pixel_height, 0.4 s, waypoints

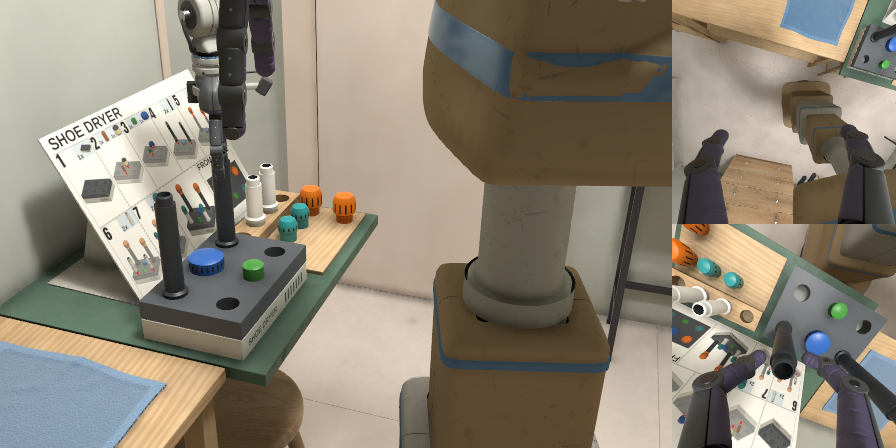R -184 454 1105, 0 100 0, 8 0 -100, 41, tips 0 -29 145, 0 28 146. L -65 164 552, 0 100 0, 6 0 100, 126, tips 0 75 146, 0 -74 147. Base. Camera 666, 0 45 89, 100 1 0

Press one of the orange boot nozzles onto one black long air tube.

R220146239500500500514t500493500i500507500 L250084502
